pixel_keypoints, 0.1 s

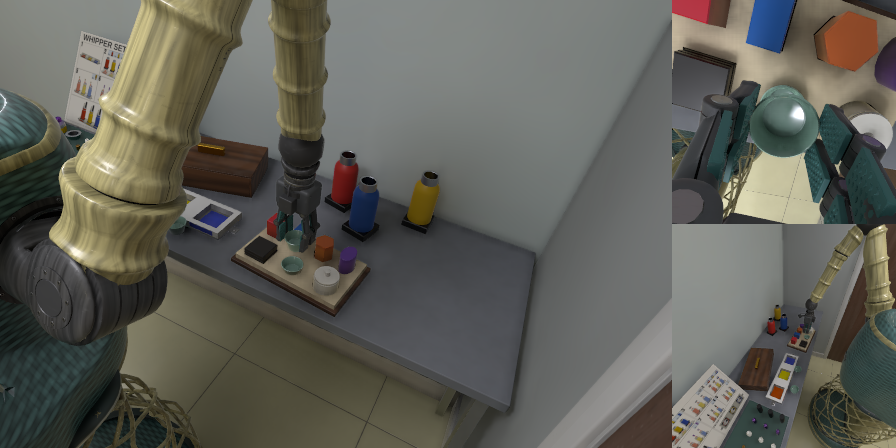R -89 24 970, -10 76 65, 86 40 -33, 48. Base. Camera 765, 10 -77 -63

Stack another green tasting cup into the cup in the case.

R460465505447520502468537506 B500500500
